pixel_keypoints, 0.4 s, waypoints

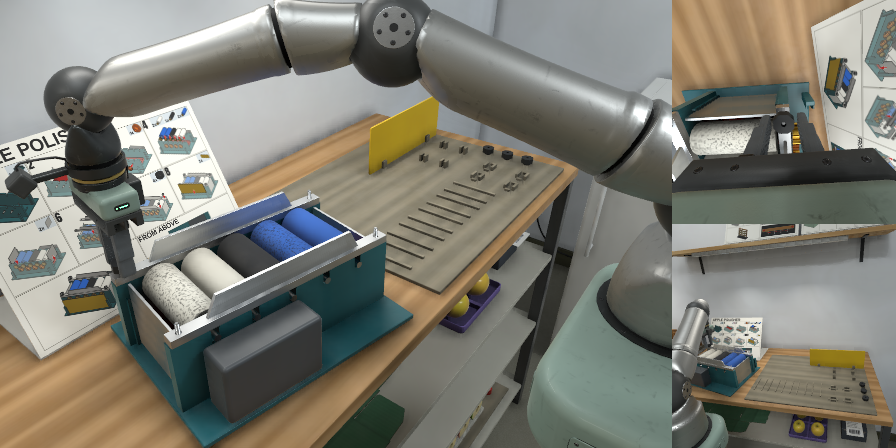R -293 50 764, 0 86 51, -67 -38 64, 33. Base. Camera 1408, 0 -86 -52

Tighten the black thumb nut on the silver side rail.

R266436500304553524265555477 B500500500
